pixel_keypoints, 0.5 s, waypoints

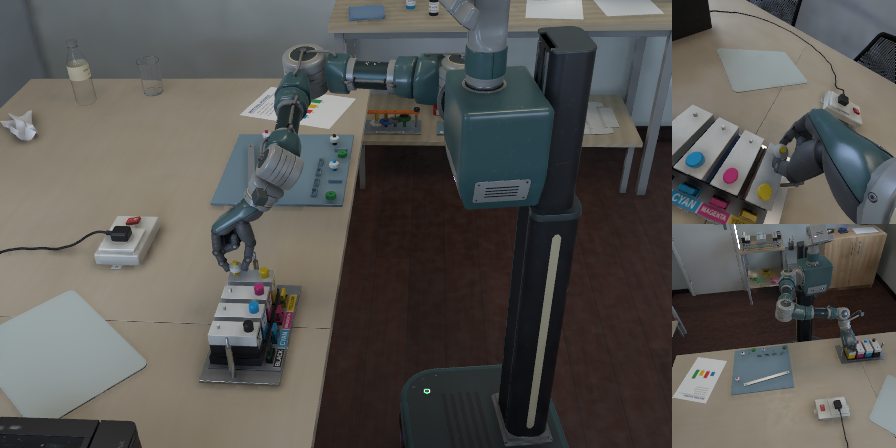R -200 81 1498, 6 94 34, -99 1 14, 10, tips 15 29 124, 15 63 125, 7 45 63, -10 43 56, -22 42 51. Base. Camera 1768, -5 -82 -57

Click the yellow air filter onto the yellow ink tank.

R392477501404561502395562501t500504499i500497499m500500500r500500500l500500500 B500500500
